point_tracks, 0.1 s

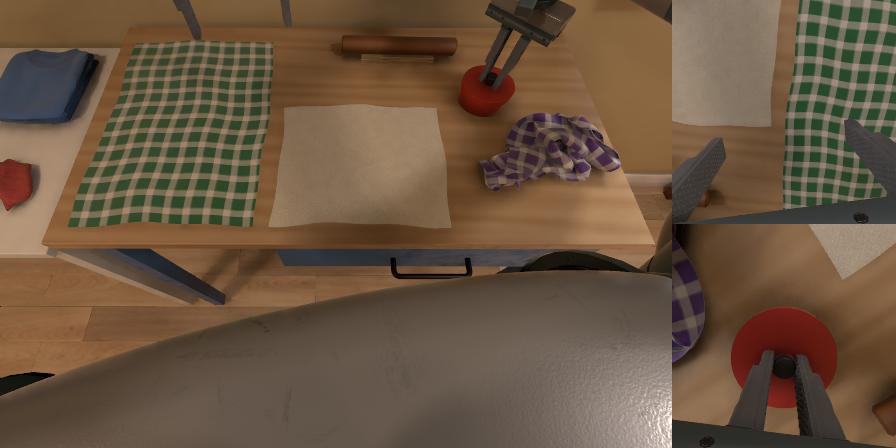R 340 -318 679, 0 40 92, -71 -64 28, 22. L -145 -310 476, 0 41 91, -98 20 -9, 128. Base. Head -13 66. Camera 1392, 0 -40 -91
0: (520.8, 22.7, 0.569)
1: (499.2, 82.3, 0.673)
2: (482.7, 72.3, 0.685)
10: (212.0, -82.3, 0.367)
11: (191.0, 26.9, 0.470)
12: (288.2, 13.2, 0.483)
base: (0.000, 0.000, 0.000)
head: (-0.221, 1.152)

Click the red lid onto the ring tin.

0: (521.1, 21.1, 0.568)
1: (497.7, 80.1, 0.673)
2: (484.8, 72.4, 0.682)
10: (212.5, -82.7, 0.367)
11: (191.4, 26.5, 0.470)
12: (288.5, 12.8, 0.483)
